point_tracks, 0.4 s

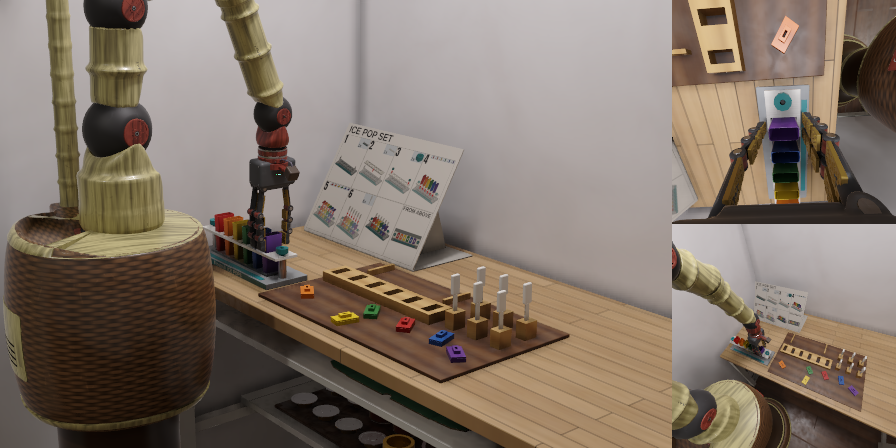R -141 30 2320, -3 95 31, -80 16 -58, 58. Base. Camera 767, 0 -96 -28
0: (271.3, 183.9, 2.283)
1: (285.6, 233.4, 2.342)
2: (255.7, 239.5, 2.297)
base: (0.000, 0.000, 0.000)

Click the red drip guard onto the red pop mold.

0: (273.4, 167.6, 2.265)
1: (282.1, 219.0, 2.316)
2: (263.5, 222.6, 2.289)
